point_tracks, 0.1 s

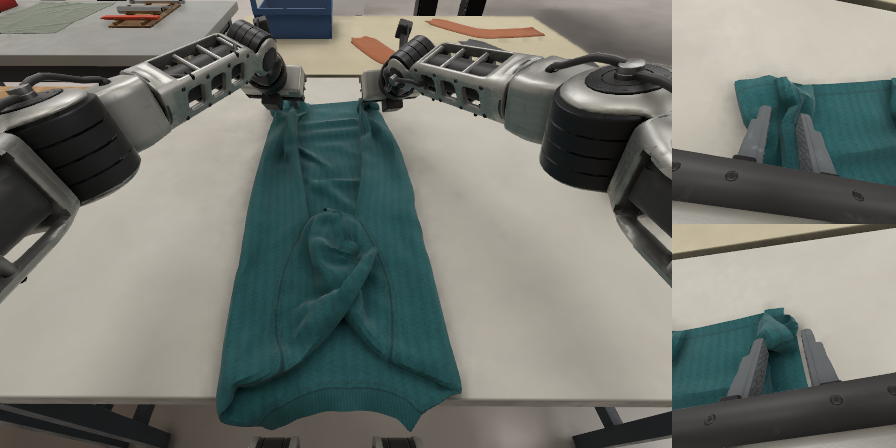R 91 -279 667, -14 -16 98, 98 -13 11, 36. L -105 -265 657, 10 -2 99, 99 10 -10, 28. Base. Head 0 48. Camera 1153, 0 -67 -74
0: (393.9, 80.7, 0.550)
1: (363.9, 97.9, 0.664)
2: (388.4, 95.7, 0.670)
10: (269.1, 75.9, 0.538)
11: (297.3, 102.0, 0.655)
12: (275.9, 100.6, 0.660)
base: (0.000, 0.000, 0.000)
head: (0.001, 0.837)

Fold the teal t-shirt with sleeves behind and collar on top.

0: (392.8, 86.3, 0.559)
1: (363.3, 102.0, 0.673)
2: (387.5, 100.0, 0.680)
10: (269.6, 80.6, 0.545)
11: (297.4, 105.5, 0.662)
12: (276.2, 104.1, 0.666)
head: (0.001, 0.839)
